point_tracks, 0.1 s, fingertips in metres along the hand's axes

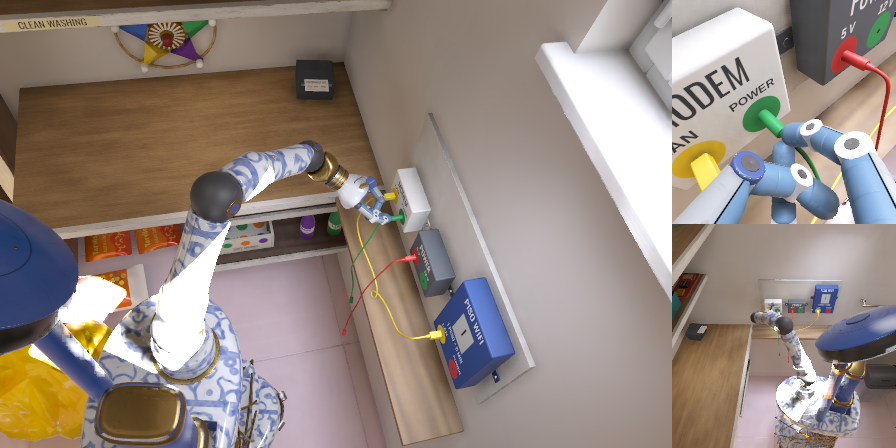R 126 -19 1390, 76 56 33, -62 77 12, 13, tips 0 29 102, 10 1 143, -4 2 141. Base. Camera 2236, 11 -51 -85
0: (349.5, 187.6, 1.351)
1: (389.8, 210.4, 1.388)
2: (381.5, 220.5, 1.392)
3 thumb: (0.000, 0.029, 0.102)
4 index: (0.010, 0.001, 0.143)
5 middle: (-0.004, 0.002, 0.141)
base: (0.000, 0.000, 0.000)

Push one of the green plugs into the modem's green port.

0: (349.0, 187.4, 1.350)
1: (391.2, 207.9, 1.387)
2: (379.0, 222.8, 1.393)
4 index: (0.022, 0.008, 0.141)
5 middle: (-0.017, 0.009, 0.141)
